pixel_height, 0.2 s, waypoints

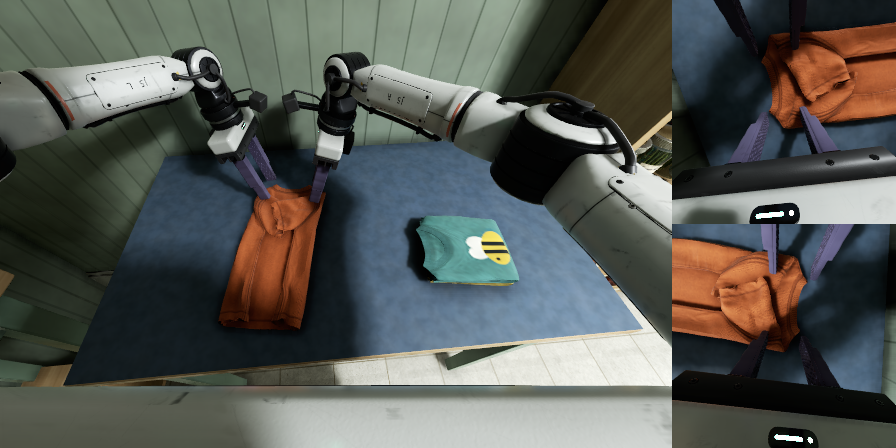R -46 450 428, -25 97 -3, 8 5 100, 54. L -166 450 438, 24 97 -6, -7 -5 -100, 54. Base. Head 0 54. Camera 479, 0 81 58, 100 0 0

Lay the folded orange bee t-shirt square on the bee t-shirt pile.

R316188024500500500500 L266185024500500500500 B500500500
